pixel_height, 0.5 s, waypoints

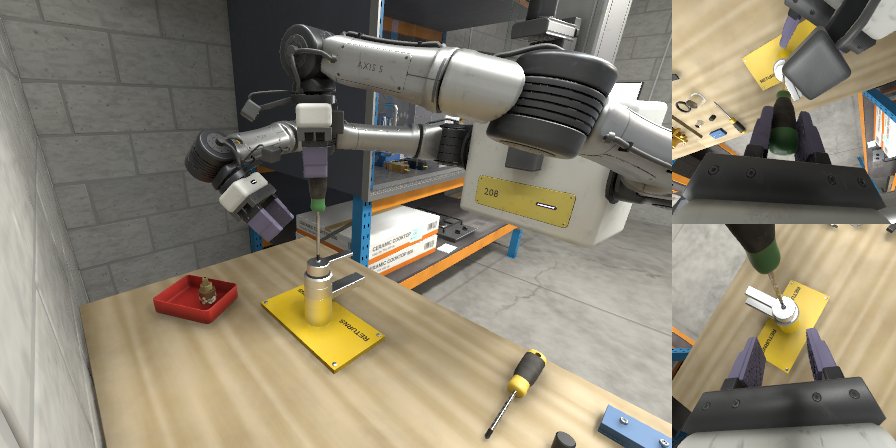R -107 218 559, 69 71 -14, -20 0 -98, 52. L -34 106 543, 2 100 0, -7 1 100, 28. Base. Camera 426, 1 36 93, 100 -2 0

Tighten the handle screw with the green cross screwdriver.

R277224209 L315163327501512500472 B500500500
